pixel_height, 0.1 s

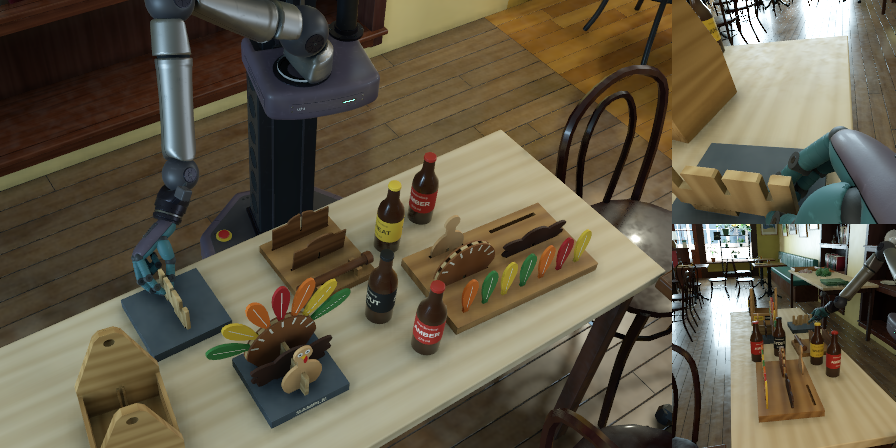R -276 1354 1076, 36 70 -61, -87 3 -48, 3, tips 14 38 124, 23 55 125, 6 56 125, -10 43 56, -22 42 51. Base. Camera 1401, 4 73 68, 100 -5 0

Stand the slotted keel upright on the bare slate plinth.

R164287044500500500497t501519493i499492497m500492496r500500500l501499501 B500500500
